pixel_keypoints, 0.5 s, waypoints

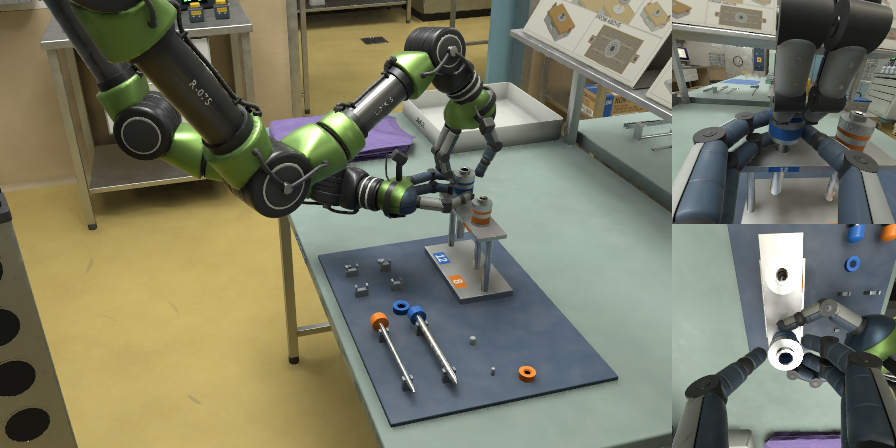R 229 -93 1222, 3 87 50, -95 17 -25, 38, tips 0 -28 145, 12 27 146, -12 27 147. L 224 -61 1244, 99 -9 12, 15 50 -86, 24, tips 0 25 145, 12 -21 146, -12 -12 146. Base. Camera 735, -2 -87 -50

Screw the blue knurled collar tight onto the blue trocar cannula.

R632324500637419496618421504t500508501i500492501m500493500 L558457500625453505620443495t500485495i500512496m500512495 B500500500
